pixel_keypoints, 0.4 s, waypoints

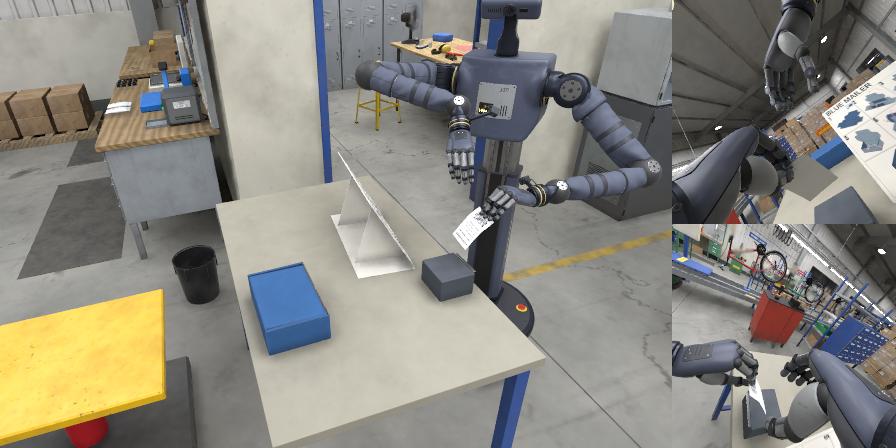R 386 -138 1333, 15 96 25, -25 28 -93, 60, tips 15 9 124, 21 85 126, 4 85 125, -12 85 122, -28 87 109. L 432 -28 1318, -72 68 13, 62 56 55, 0, tips 15 -42 124, 21 -54 125, 4 -53 124, -13 -50 121, -27 -52 109. Base. Camera 1720, -5 -86 -51

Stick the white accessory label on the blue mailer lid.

R626367499629424502630434496t500500500i500500500m500500500r500500500 L679442500648488499645482499t500492497i499506497m500503499r500500500l500499500 B563498461
